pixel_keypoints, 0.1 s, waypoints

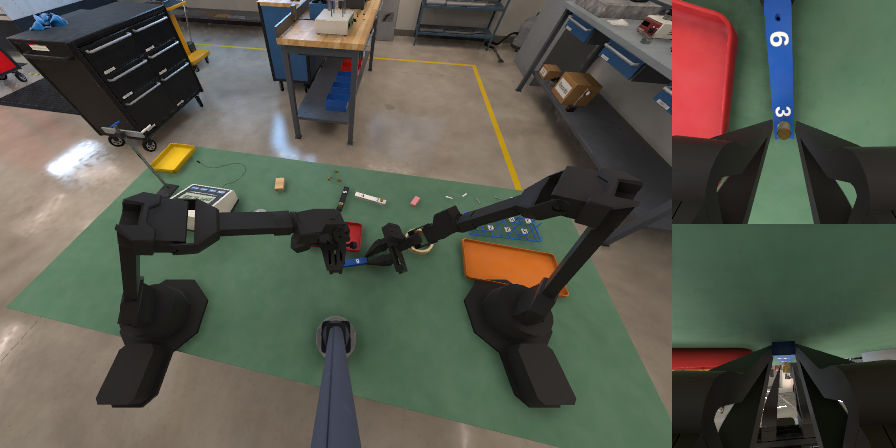R 100 111 706, -82 42 38, 15 81 -57, 19. L -4 113 682, -1 58 81, 5 81 -58, 21. Head 0 55. Camera 1508, 0 -57 -82

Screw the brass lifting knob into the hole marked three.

R566529500529545496532557504 L498523500498559508497549491 E498499
